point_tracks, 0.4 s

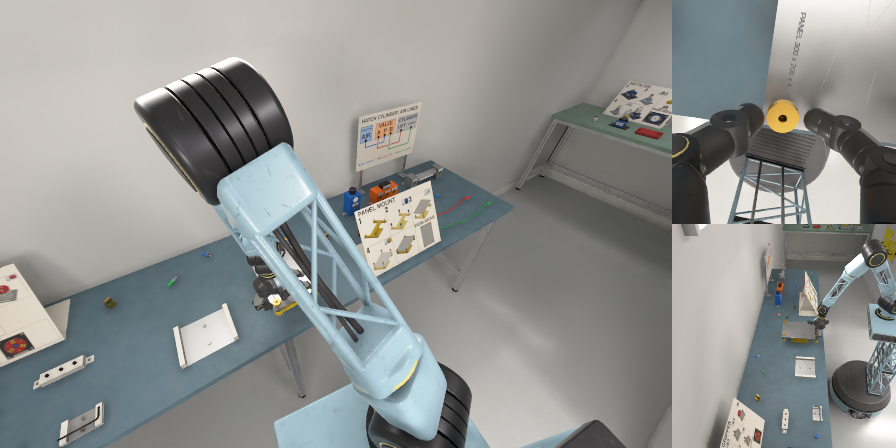R -203 262 905, -4 69 72, 77 -43 46, 32, tips 0 -29 176, 30 123 158, 0 27 178, -30 123 159. Base. Camera 928, 0 -74 -68
0: (271.0, 280.7, 0.819)
1: (268.9, 304.0, 0.893)
2: (282.4, 295.3, 0.917)
3: (0.000, -0.029, 0.176)
4: (0.030, 0.123, 0.158)
5: (0.000, 0.027, 0.178)
6: (-0.030, 0.123, 0.159)
base: (0.000, 0.000, 0.000)

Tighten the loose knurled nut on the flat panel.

0: (269.1, 278.3, 0.825)
1: (273.9, 306.3, 0.886)
2: (276.4, 292.7, 0.925)
4: (0.030, 0.124, 0.158)
5: (0.000, 0.026, 0.178)
6: (-0.030, 0.124, 0.157)
